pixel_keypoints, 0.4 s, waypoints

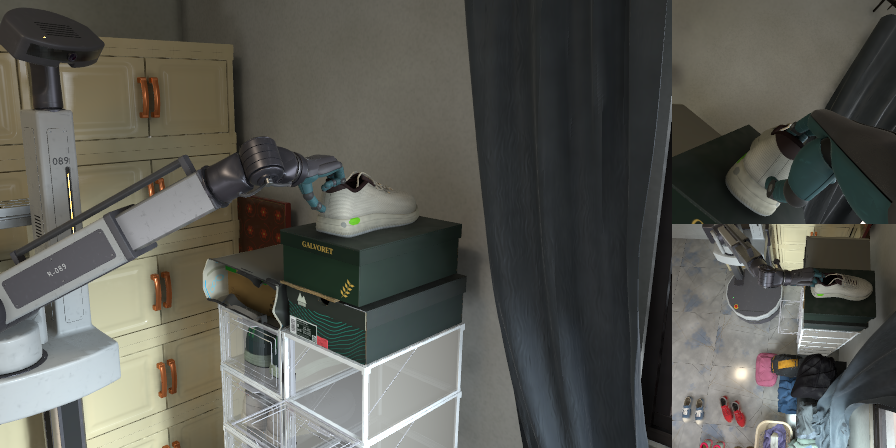R -14 -58 1269, 36 68 64, 50 -72 48, 50, tips 15 16 122, 24 88 123, 6 74 123, -8 29 69, -18 31 61. Camera 1594, 0 -98 -22

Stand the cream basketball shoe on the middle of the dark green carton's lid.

R470390498482477496502432502t500491500i500507498m500513500r499502507l500501509
